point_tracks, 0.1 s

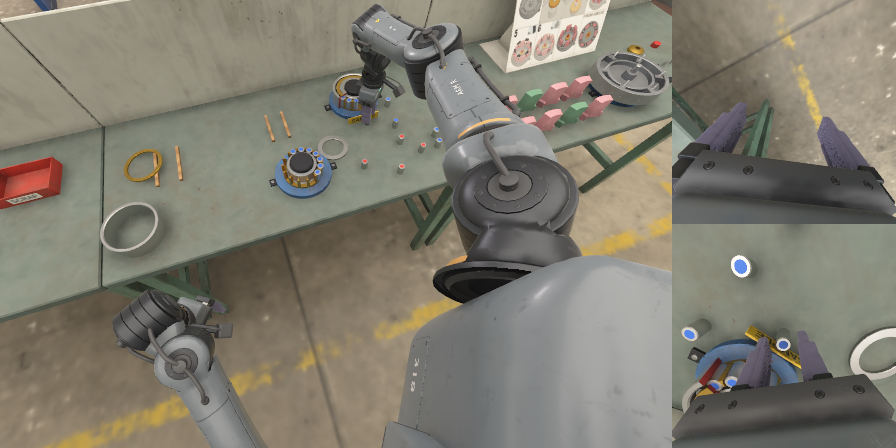R 109 -366 953, 0 44 90, -40 83 -40, 36. L -279 234 613, 0 44 90, -29 86 -42, 94. Base. Head -73 64. Camera 738, 0 -44 -90
0: (371.7, 82.1, 0.845)
1: (370.4, 108.1, 0.964)
2: (364.5, 119.4, 0.942)
10: (177.6, 325.0, 0.505)
11: (192.2, 359.5, 0.589)
12: (217.4, 305.4, 0.637)
base: (0.000, 0.000, 0.000)
head: (-1.281, 1.118)

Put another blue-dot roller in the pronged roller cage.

0: (371.7, 82.7, 0.847)
1: (370.4, 108.5, 0.967)
2: (364.5, 119.8, 0.944)
10: (177.8, 324.9, 0.505)
11: (192.4, 359.5, 0.589)
12: (217.6, 305.3, 0.637)
